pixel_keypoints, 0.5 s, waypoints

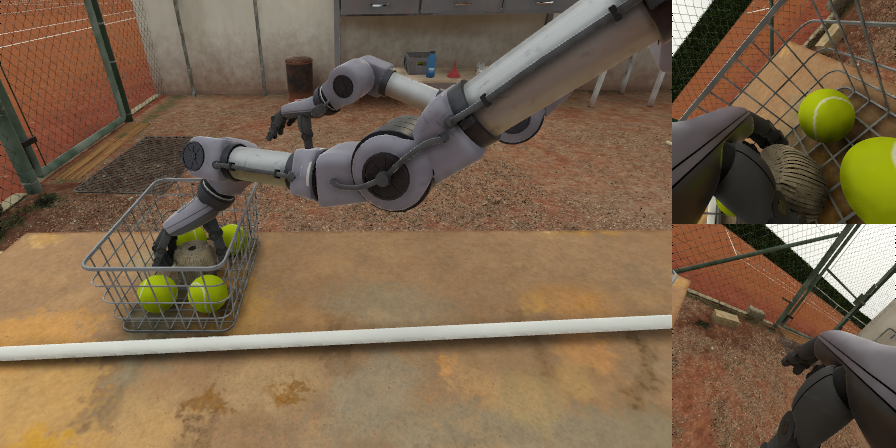R -106 -184 917, -22 74 63, -80 -51 32, 96, tips 15 -12 123, 26 105 124, 5 106 125, -16 106 122, -40 102 103. L -270 65 753, 1 91 42, 100 0 -2, 84, tips 15 3 124, 25 -96 126, 5 -97 125, -15 -97 122, -39 -99 105. Base. Camera 1009, -1 -84 -54

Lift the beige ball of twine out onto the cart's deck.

R463310500 L350463500379549500342548499t500493500i498514500m500507500r502521500l503515505 B500500500
